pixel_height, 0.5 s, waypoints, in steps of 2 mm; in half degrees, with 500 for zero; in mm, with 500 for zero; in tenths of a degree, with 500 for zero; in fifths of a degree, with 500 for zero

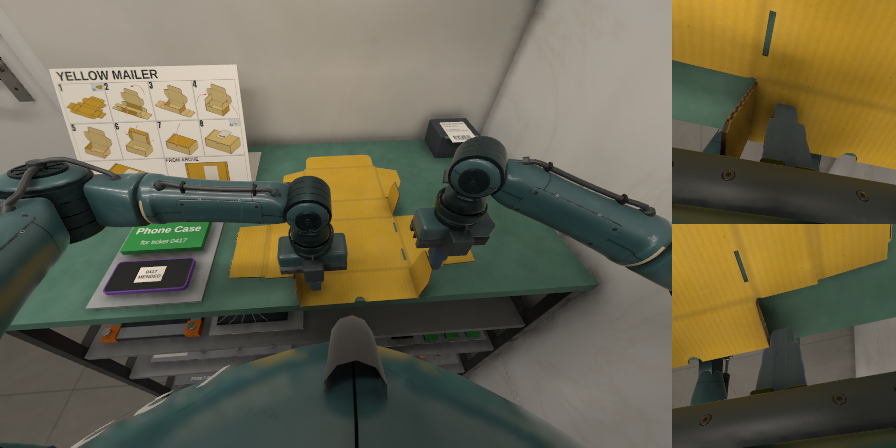R 181 413 284, 0 100 -1, 100 0 6, 0. L -39 463 269, -1 100 -1, 100 1 9, 0. Base. Head 3 47. Camera 1258, 0 74 68, 100 0 0

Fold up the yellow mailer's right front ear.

R400271409500499500501 L315285394499500500500
